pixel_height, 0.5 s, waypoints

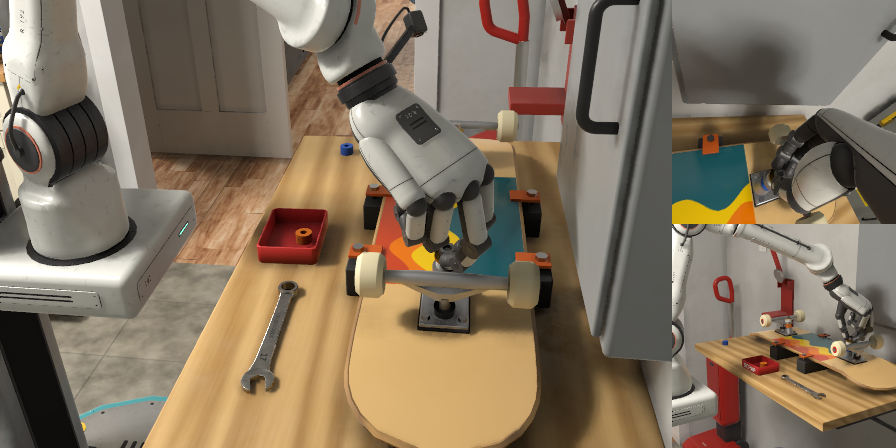R 107 432 698, 8 98 17, 66 7 -75, 8, tips 21 53 175, 33 81 177, 8 83 178, -14 61 80, -31 60 72. Base. Camera 573, -2 50 87, 100 4 0

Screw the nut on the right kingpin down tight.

R445243141500531508492t504525490i498489496m500486493r500500500l501500500 B500500500
